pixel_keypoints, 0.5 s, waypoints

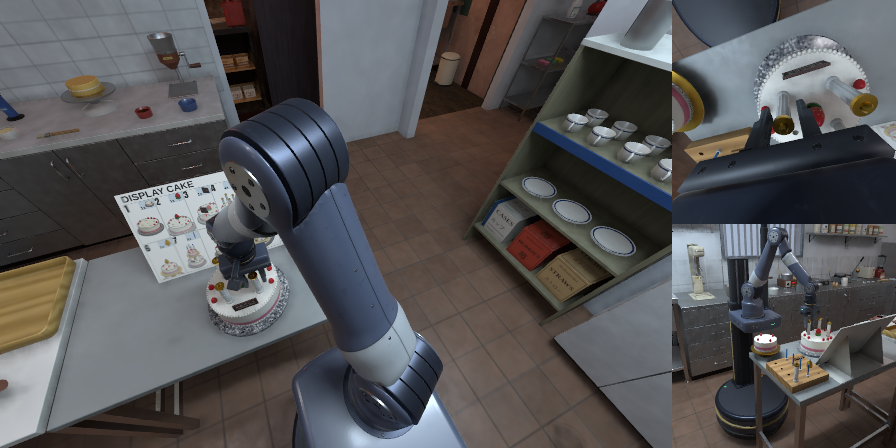R -220 151 701, 0 65 76, -93 28 -24, 36. Base. Camera 779, 0 -65 -76

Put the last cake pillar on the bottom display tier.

R402530448427565458402577453 B500500500
